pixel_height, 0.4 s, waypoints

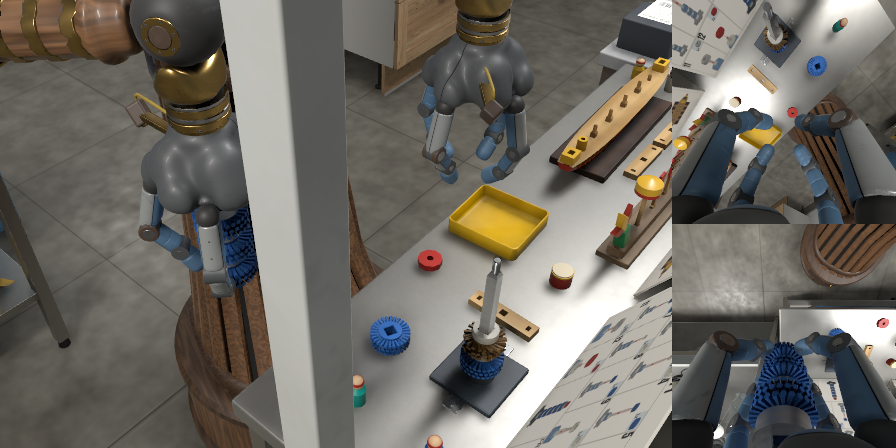R -137 549 570, 1 100 0, 100 -1 5, 50, tips 0 -33 176, 33 0 176, 0 37 177, -37 0 177. L 156 574 771, 0 100 0, -72 0 -70, 50, tips 0 35 179, 35 0 179, 0 -35 179, -35 0 179. Base. Camera 832, -2 66 75, 100 3 0

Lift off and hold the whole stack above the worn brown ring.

R184261283500501501486t500526486i463501477m497458474r542503474 L478157278500532500499i501500501m500500500r500500500 B500500500
